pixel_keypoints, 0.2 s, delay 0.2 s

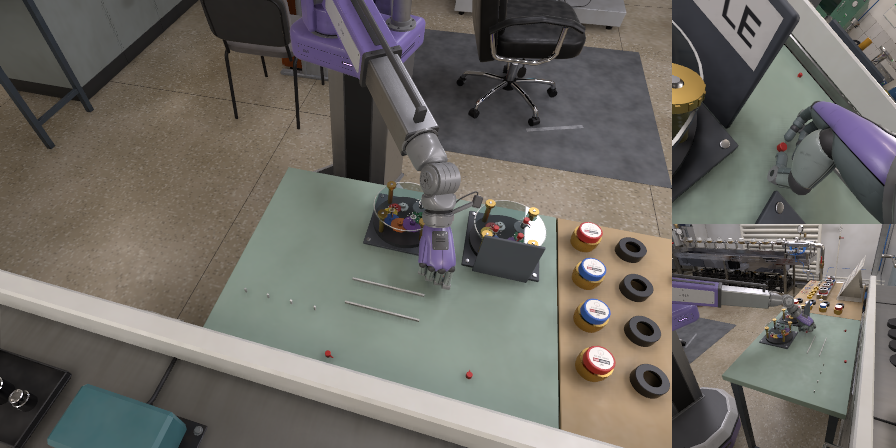R 235 120 990, 4 63 77, -3 77 -63, 5, tips 18 30 104, 18 65 105, 6 36 87, -9 31 79, -18 32 70. Base. Camera 852, -4 -63 -77

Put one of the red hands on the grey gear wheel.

R610533506601575503602585507t500501500i499500501m500501500r500500499l501500501 B500500500
